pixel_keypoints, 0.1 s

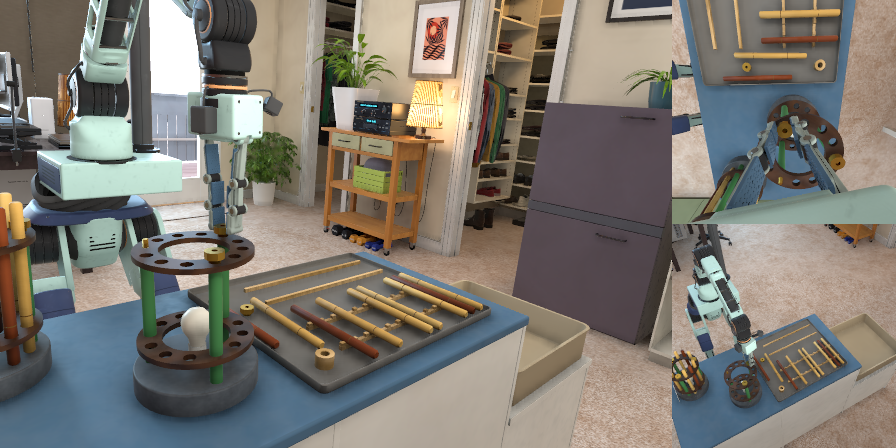R -168 -10 735, -6 96 26, 84 19 -52, 24. Base. Camera 1131, 7 -96 -25

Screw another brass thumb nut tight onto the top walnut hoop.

R386371493383489488387494495 B500500500
